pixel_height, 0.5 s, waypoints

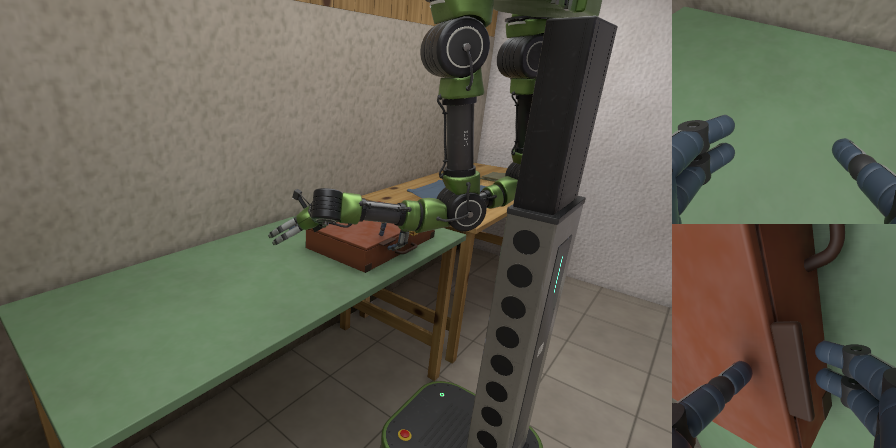R 199 566 1361, -40 84 38, 55 55 -63, 48, tips 0 -33 146, 12 32 147, -12 32 147. L -141 435 1081, -71 59 38, 49 2 87, 74, tips 0 46 146, 12 -45 147, -12 -45 147. Base. Camera 665, 1 35 94, 100 -2 0

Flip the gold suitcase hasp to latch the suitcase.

R395233121497500497492t500504500i500497500m500497500 L284232230500500500501t500500500i500500500m500500501 B500500500
